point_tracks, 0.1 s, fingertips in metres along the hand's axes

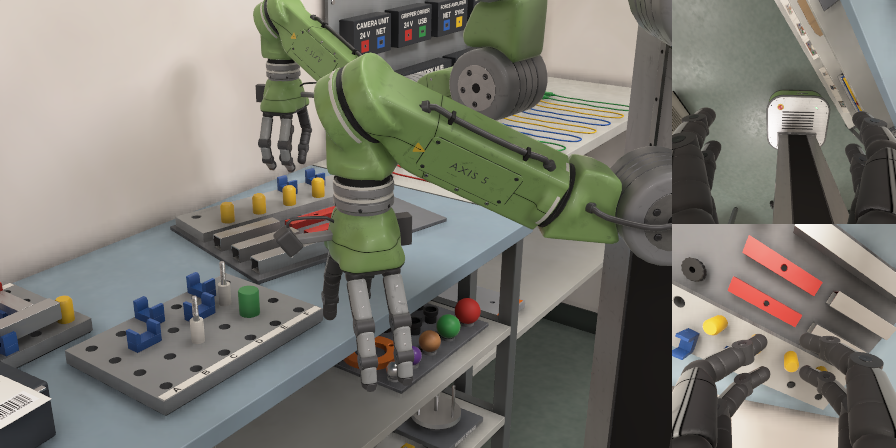R -88 -116 1555, 2 93 36, -37 34 -86, 30, tips 18 -23 146, 18 23 146, -18 23 146, -18 -23 146. L 30 120 905, 2 93 38, -26 -36 90, 126, tips 18 74 147, 18 -74 147, -18 -74 147, -18 74 147. Base. Camera 606, -2 -93 -38
0: (283.3, 93.0, 1.511)
1: (291.8, 154.9, 1.576)
2: (280.1, 162.6, 1.533)
3 thumb: (0.018, -0.023, 0.146)
4 index: (0.018, 0.023, 0.146)
5 middle: (-0.018, 0.023, 0.146)
6 ring: (-0.018, -0.023, 0.146)
10: (362.9, 231.6, 0.860)
11: (344.8, 306.0, 0.971)
12: (385.7, 372.8, 0.840)
13 thumb: (0.018, 0.074, 0.147)
14 index: (0.018, -0.074, 0.147)
15 middle: (-0.018, -0.074, 0.147)
16 ring: (-0.018, 0.074, 0.147)
base: (0.000, 0.000, 0.000)

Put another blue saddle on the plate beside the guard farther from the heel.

0: (293.6, 87.3, 1.565)
1: (303.7, 147.2, 1.629)
2: (288.1, 154.1, 1.591)
4 index: (0.018, 0.024, 0.147)
